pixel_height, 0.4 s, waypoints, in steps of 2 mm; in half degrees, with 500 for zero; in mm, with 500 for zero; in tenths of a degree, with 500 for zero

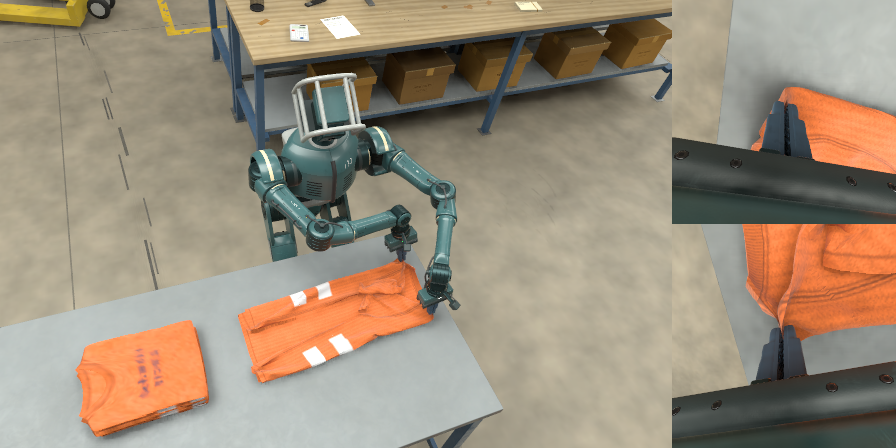R 385 1553 1170, 20 97 -12, -91 13 -40, 3. L 471 1556 952, 9 100 -3, -91 7 -41, 2. Base. Camera 2407, 7 76 64, 100 -9 0

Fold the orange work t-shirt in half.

R397254440508499491498 L427306439501501486498 B500500500
